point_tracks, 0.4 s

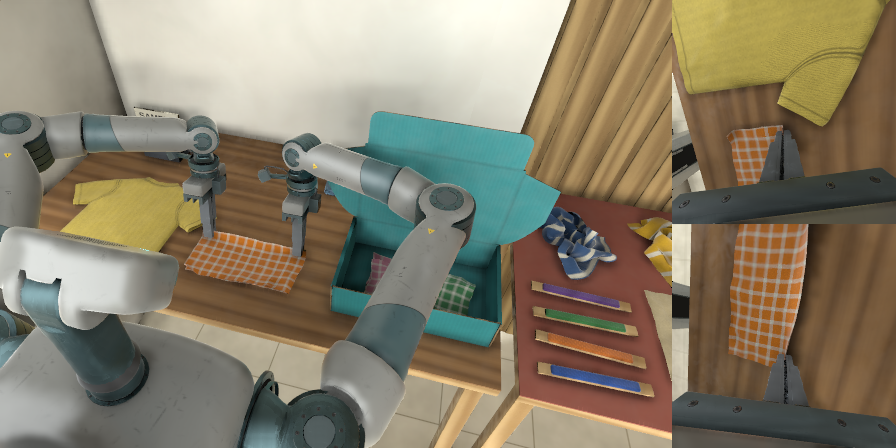R -93 63 1097, -8 84 54, 22 -51 83, 2. L -320 18 1131, -8 83 55, 22 -52 83, 2. Base. Camera 840, 3 -71 -70
0: (299.3, 206.8, 1.032)
1: (295.9, 251.3, 1.088)
2: (298.6, 246.2, 1.106)
10: (205.3, 188.7, 1.066)
11: (210.8, 227.9, 1.140)
12: (206.8, 232.5, 1.122)
base: (0.000, 0.000, 0.000)

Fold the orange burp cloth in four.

0: (300.0, 204.8, 1.035)
1: (294.7, 253.0, 1.077)
2: (301.0, 240.7, 1.122)
10: (206.5, 186.9, 1.067)
11: (214.3, 223.3, 1.153)
12: (205.3, 233.8, 1.112)
